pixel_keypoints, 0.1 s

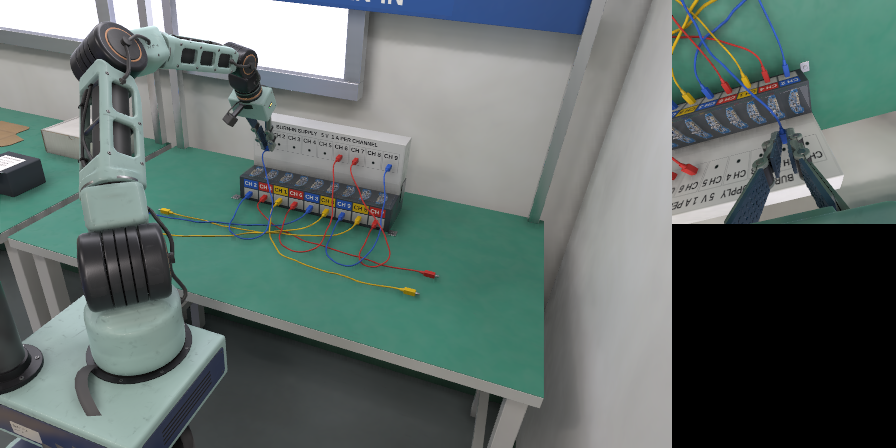R -186 -220 1354, 12 52 85, -94 -23 27, 11. Base. Camera 674, 6 -86 -50

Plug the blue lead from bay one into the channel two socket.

R423332500437379502431377500 B500500500
